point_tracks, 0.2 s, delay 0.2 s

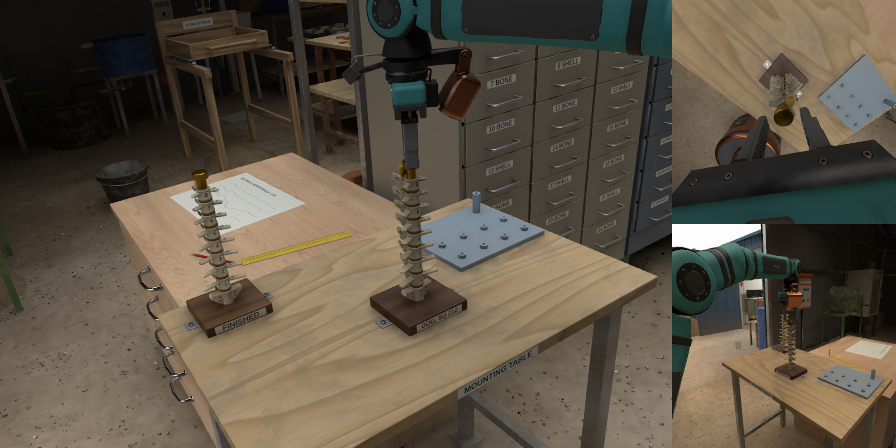R 119 -111 920, 10 90 43, 5 -44 90, 44. Camera 605, -10 -90 -43
0: (406.0, 77.9, 0.868)
1: (411.0, 160.3, 0.892)
2: (408.4, 147.0, 0.949)

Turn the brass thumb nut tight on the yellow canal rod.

0: (403.8, 28.8, 0.838)
1: (409.1, 115.5, 0.861)
2: (406.5, 104.5, 0.918)
